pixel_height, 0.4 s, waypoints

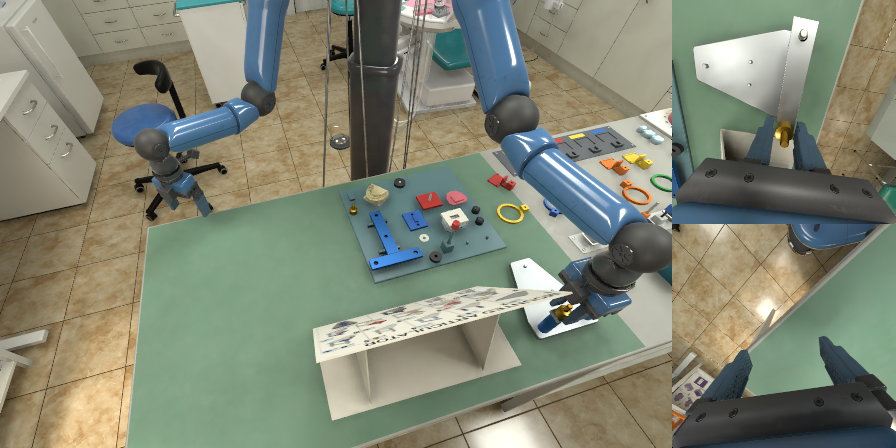R -448 695 621, 0 100 0, 96 0 -29, 94. L 438 649 275, 0 100 0, 24 0 -97, 30. Base. Camera 761, -3 79 62, 100 4 0

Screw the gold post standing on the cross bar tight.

R189207066 L564309113501393501500 B500500500
